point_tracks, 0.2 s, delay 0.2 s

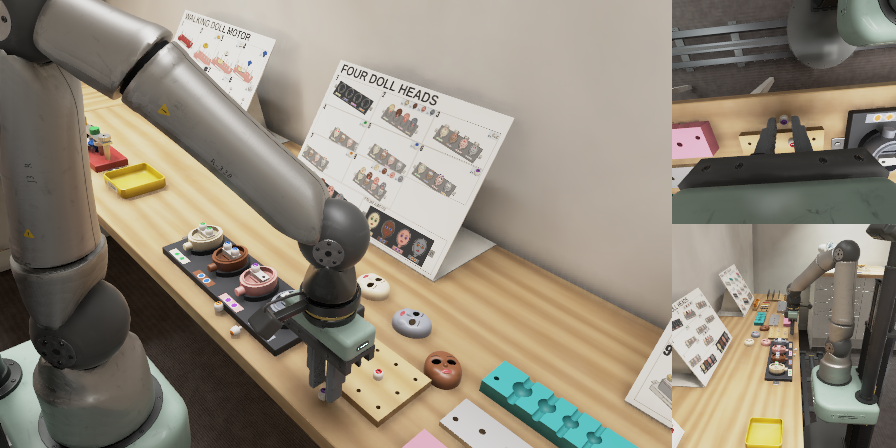R -14 203 688, -5 86 51, -67 -41 62, 21. Base. Camera 558, 5 -86 -52
0: (328.3, 309.6, 0.626)
1: (335.0, 392.6, 0.675)
2: (313.7, 373.5, 0.700)
base: (0.000, 0.000, 0.000)

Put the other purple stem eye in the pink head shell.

0: (327.2, 315.7, 0.630)
1: (334.1, 397.8, 0.679)
2: (312.9, 378.7, 0.705)
